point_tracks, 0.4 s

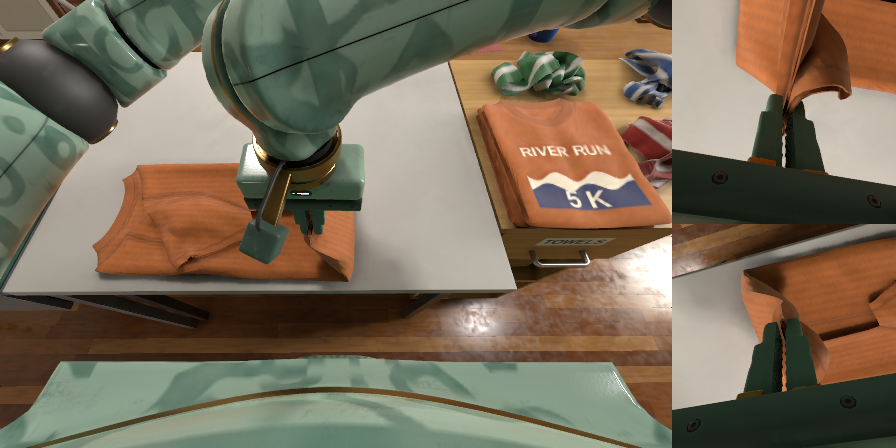R -31 0 346, 0 45 89, -100 -1 0, 5. L -31 -186 441, -2 45 89, -100 -2 -1, 5. Base. Head 0 63. Camera 1241, 0 -45 -89
0: (300.4, 160.5, 0.239)
1: (320.8, 222.8, 0.346)
2: (300.8, 222.5, 0.346)
10: (311.2, 27.4, 0.334)
11: (308.0, 108.0, 0.441)
12: (323.4, 108.4, 0.441)
base: (0.000, 0.000, 0.000)
head: (0.002, 1.099)

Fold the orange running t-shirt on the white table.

0: (300.0, 160.5, 0.239)
1: (321.2, 222.9, 0.346)
2: (300.0, 222.6, 0.346)
10: (310.9, 27.4, 0.334)
11: (307.2, 108.0, 0.441)
12: (323.8, 108.4, 0.441)
base: (0.000, 0.109, 0.000)
